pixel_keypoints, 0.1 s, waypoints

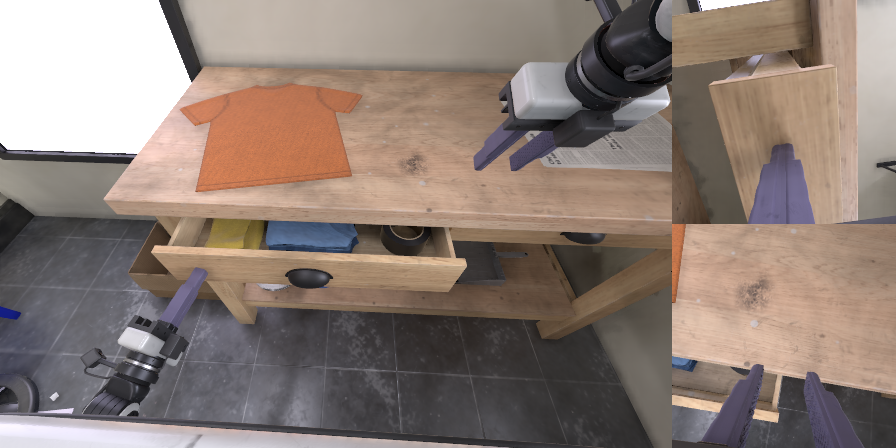R 245 -95 424, 1 22 97, 100 1 -1, 44. L -291 108 600, 26 -76 59, 0 -61 -79, 0. Base. Head 3 52. Camera 584, 0 -62 -79

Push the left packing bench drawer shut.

R722331501 L338626546368547541371554540 B500500500 E499500
